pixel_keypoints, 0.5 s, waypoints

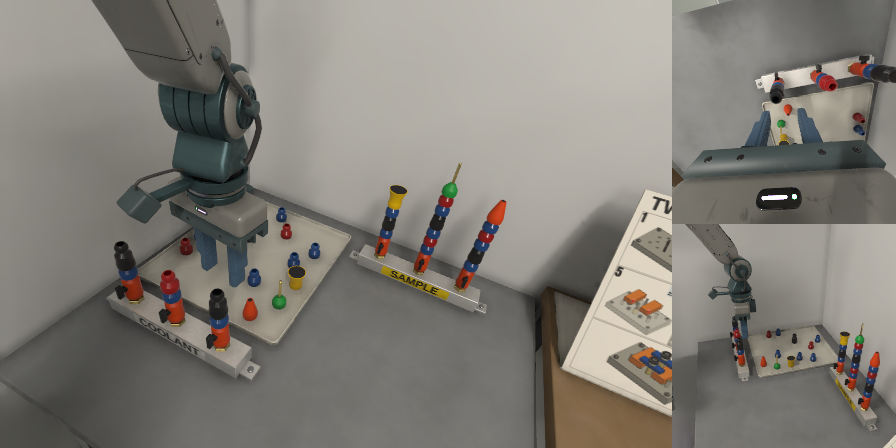R -149 58 471, -13 79 60, -85 -40 33, 38. Base. Camera 1335, 14 -79 -60

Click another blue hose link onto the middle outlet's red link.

R423392840441487814414470799 B500500500
